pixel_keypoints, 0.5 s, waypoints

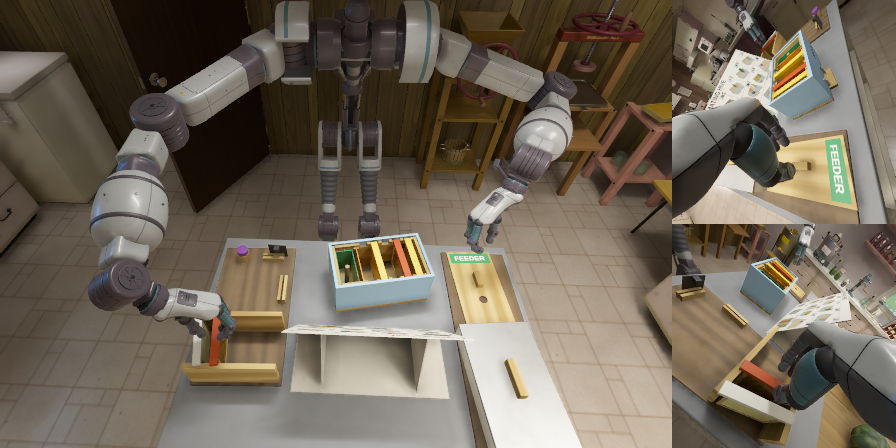R -301 256 862, 1 74 67, 99 -11 10, 26, tips 22 34 153, 29 81 155, 6 81 155. L 430 52 1046, 14 82 56, 88 -37 31, 31, tips 21 -32 153, 30 -84 155, 6 -84 154. Base. Camera 954, 0 -68 -73

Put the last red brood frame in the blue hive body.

R367621528t500499501 L649473500650521499639529501t500500500i500500500m500500500 B500500500
